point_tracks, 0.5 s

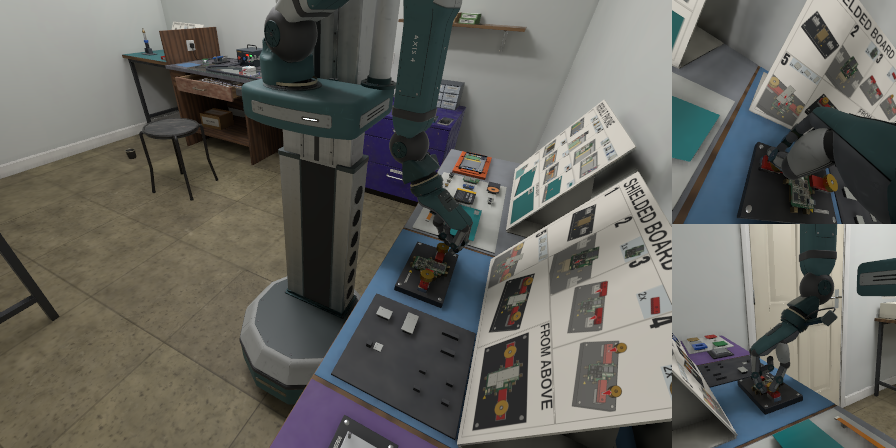R 240 50 700, 4 79 62, 68 43 -59, 0, tips 28 45 119, 17 62 125, 6 45 62. Base. Camera 483, 4 -81 -58
0: (455.7, 200.1, 0.627)
1: (441.0, 243.7, 0.706)
2: (449.1, 248.1, 0.695)
3: (0.028, 0.045, 0.119)
4: (0.017, 0.062, 0.125)
5: (0.006, 0.045, 0.062)
base: (0.000, 0.000, 0.000)

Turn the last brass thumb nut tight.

0: (453.0, 200.4, 0.628)
1: (431.5, 240.0, 0.719)
2: (453.6, 252.1, 0.686)
3: (0.011, 0.011, 0.124)
4: (0.015, 0.072, 0.125)
5: (0.006, 0.044, 0.073)
base: (0.000, 0.000, -0.002)
